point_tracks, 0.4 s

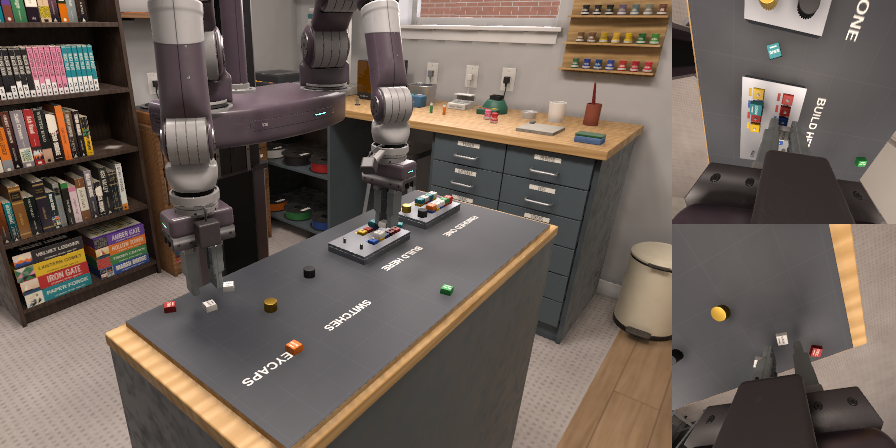R -206 90 750, -1 92 39, -81 22 -55, 27. L 102 -11 960, 0 92 39, 76 25 -60, 17. Base. Camera 1283, 1 -92 -40
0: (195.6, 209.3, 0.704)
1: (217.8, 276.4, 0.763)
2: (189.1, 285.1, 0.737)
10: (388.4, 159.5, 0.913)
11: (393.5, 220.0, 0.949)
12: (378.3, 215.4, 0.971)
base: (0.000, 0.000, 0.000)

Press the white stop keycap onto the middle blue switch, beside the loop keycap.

0: (196.9, 208.8, 0.704)
1: (219.0, 275.9, 0.764)
2: (190.3, 284.6, 0.738)
10: (388.8, 159.7, 0.915)
11: (390.4, 219.0, 0.956)
12: (382.2, 216.5, 0.968)
